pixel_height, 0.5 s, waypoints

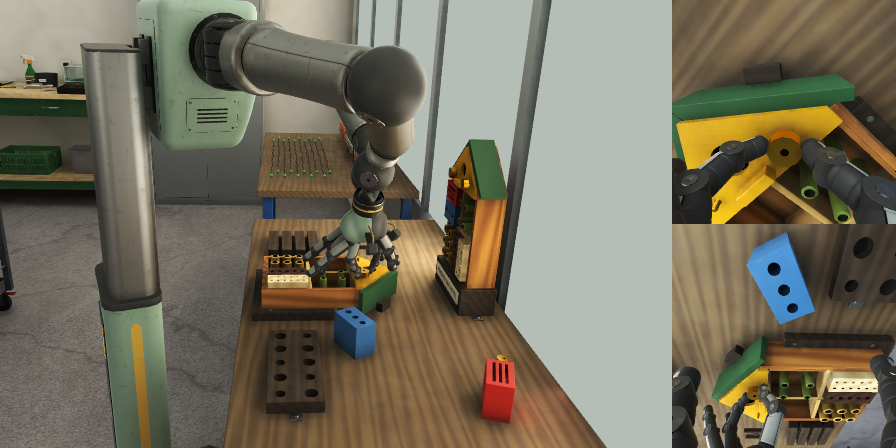R 62 477 1092, -7 95 30, -98 0 -21, 126, tips 0 -75 145, 23 103 129, 0 74 147, -23 103 129. L 89 561 1265, 2 100 4, -73 4 -68, 23, tips 0 21 145, 23 -90 139, 0 -19 146, -23 -84 142. Base. Camera 659, 1 33 94, 100 -4 0

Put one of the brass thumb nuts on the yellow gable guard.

R357265182500500500499t500500500i500500500m500500500r500500500 L363267103500416498505t500502500i500500501m500498500r500500500 B500500500
